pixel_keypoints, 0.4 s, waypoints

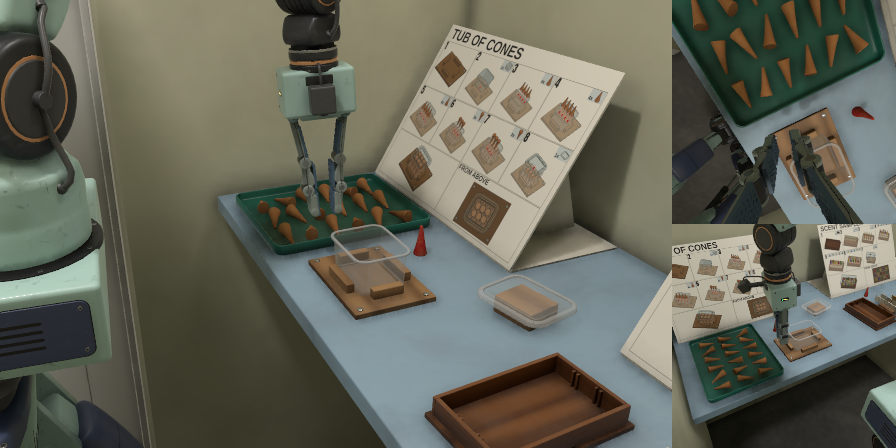R -16 -36 991, 7 93 36, 97 -14 18, 18. Camera 476, 0 -91 -42

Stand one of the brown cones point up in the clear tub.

R476334582464454574490454569
